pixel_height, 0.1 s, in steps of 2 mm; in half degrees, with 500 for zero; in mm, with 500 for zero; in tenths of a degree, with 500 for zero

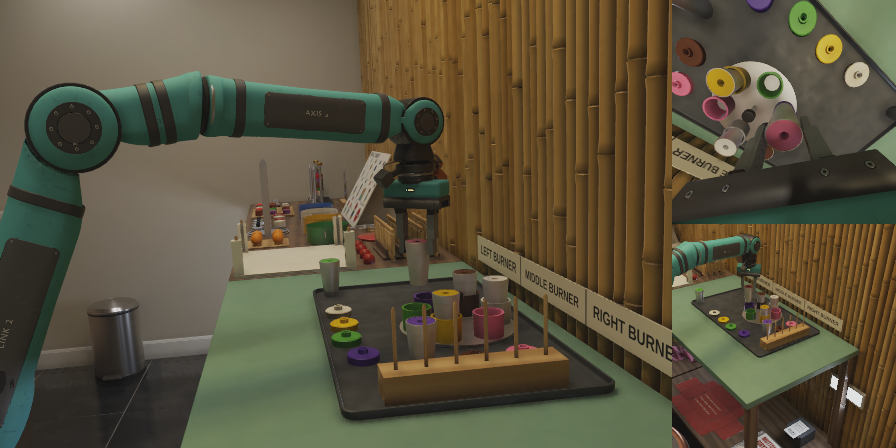R 135 220 1080, -1 100 0, -83 -1 55, 45. Base. Camera 1168, -1 15 99, 100 6 0

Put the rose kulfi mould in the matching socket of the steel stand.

R454247476500500499495 B500500500
